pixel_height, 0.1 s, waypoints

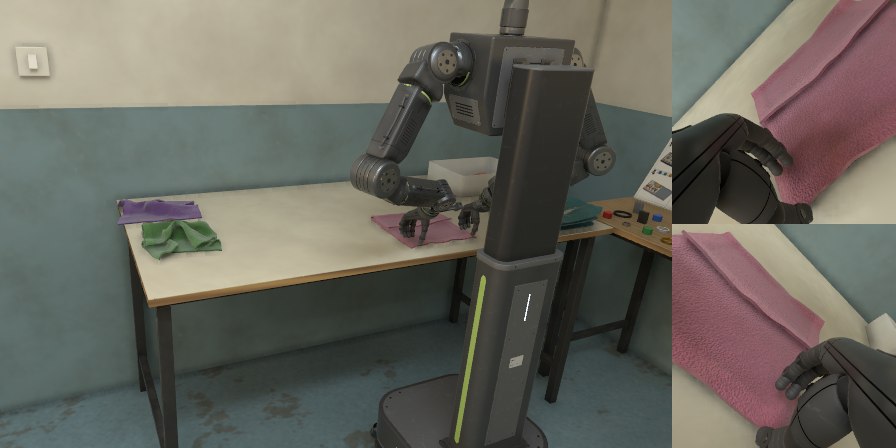R 460 628 1666, -2 100 5, -44 -6 89, 35, tips 13 16 104, 18 64 105, 3 64 105, -11 64 102, -23 65 92. L 280 629 1577, -3 100 5, 44 6 -89, 35, tips 13 -15 105, 18 -63 105, 3 -63 105, -11 -64 102, -23 -65 92. Base. Camera 658, 2 36 93, 100 -6 0

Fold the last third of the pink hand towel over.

R466234011500500500501t500500500i500500501m500500500r499499501l500499500 L413242010501500500500t500500500i500500500m500500500r500500500l500500500 B500499500
